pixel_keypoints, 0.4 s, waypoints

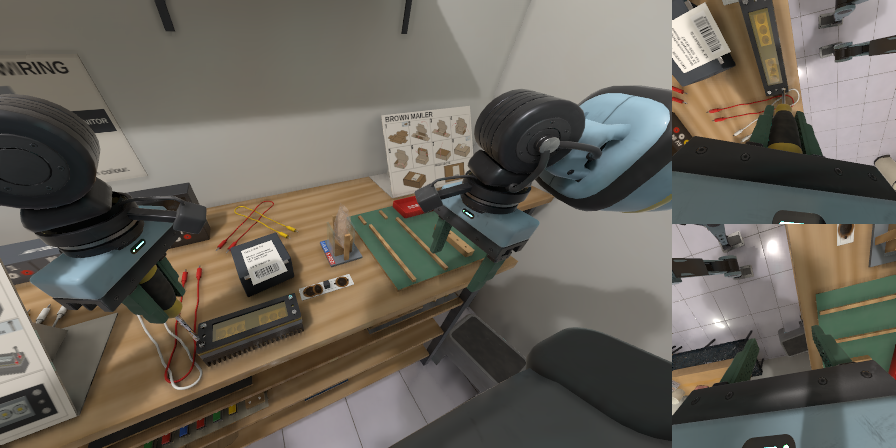R 195 64 366, 0 78 63, -36 -58 73, 75. L -231 105 303, 0 77 63, -5 63 -77, 29. Base. Head -21 39. Camera 472, 0 -77 -63

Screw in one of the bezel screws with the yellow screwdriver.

R648465501641591500598529500 L277522518327628552337608478 B500500500
